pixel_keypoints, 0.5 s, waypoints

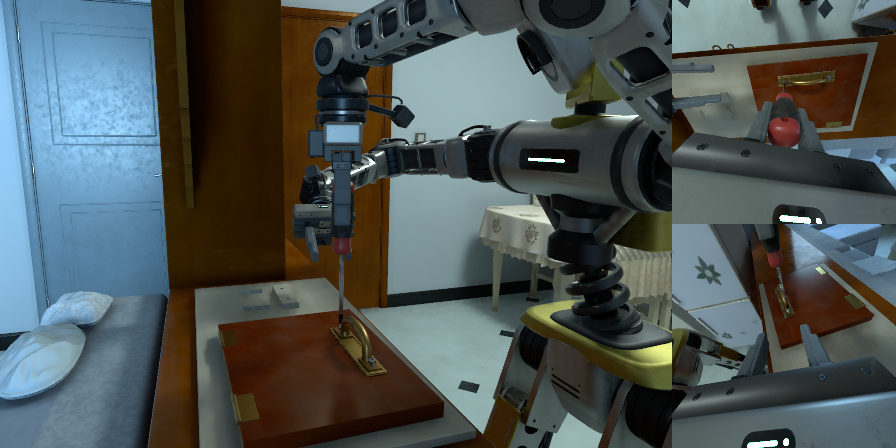R -8 48 783, 16 56 -81, -98 3 -17, 45. L 8 -14 633, 0 99 17, 0 17 -99, 33. Base. Camera 298, 0 -98 -17

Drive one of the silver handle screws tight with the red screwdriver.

R485483500 L504350499510484534498483465 B500500500
